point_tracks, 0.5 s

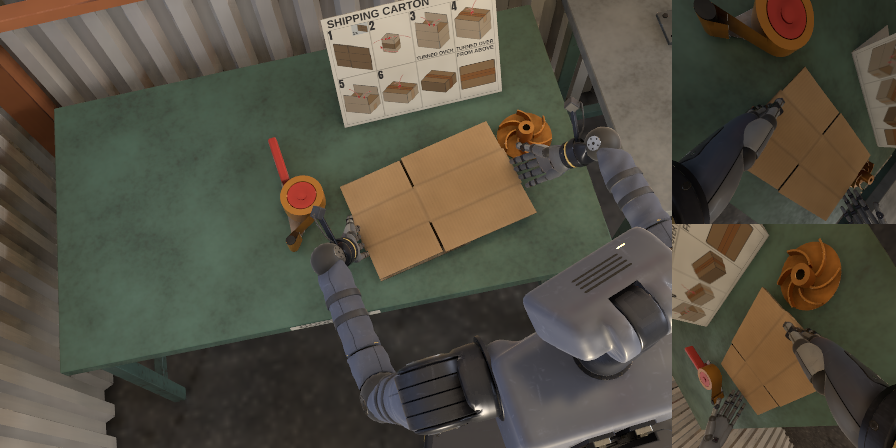R 396 -124 1673, -91 36 21, 18 -11 98, 30, tips 56 104 74, 26 141 100, 4 157 97, -18 147 95, -40 121 88. L 107 3 1696, 86 -36 37, 36 -11 -93, 30, tips 55 -104 74, 26 -141 100, 5 -156 99, -17 -147 96, -40 -121 87. Base. Camera 1674, -12 -37 -92
0: (558.4, 149.4, 1.648)
1: (508.0, 169.5, 1.649)
2: (506.9, 168.6, 1.698)
3: (0.056, 0.104, 0.074)
4: (0.026, 0.141, 0.100)
5: (0.004, 0.157, 0.097)
6: (-0.018, 0.147, 0.095)
7: (-0.040, 0.121, 0.088)
10: (336.8, 243.5, 1.652)
11: (385.4, 223.3, 1.673)
12: (376.5, 225.5, 1.719)
13: (0.055, -0.104, 0.074)
14: (0.026, -0.141, 0.100)
15: (0.005, -0.156, 0.099)
16: (-0.017, -0.147, 0.096)
17: (-0.040, -0.121, 0.087)
base: (0.000, 0.000, 0.000)

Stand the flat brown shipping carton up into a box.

0: (554.6, 148.2, 1.633)
1: (503.6, 168.3, 1.636)
2: (502.8, 167.6, 1.681)
4: (0.027, 0.144, 0.097)
5: (0.005, 0.150, 0.106)
6: (-0.018, 0.144, 0.099)
7: (-0.040, 0.123, 0.085)
10: (334.3, 244.1, 1.659)
11: (383.6, 224.0, 1.669)
12: (377.0, 225.4, 1.715)
13: (0.056, -0.103, 0.074)
14: (0.027, -0.144, 0.097)
15: (0.004, -0.151, 0.105)
16: (-0.019, -0.142, 0.099)
17: (-0.040, -0.123, 0.085)
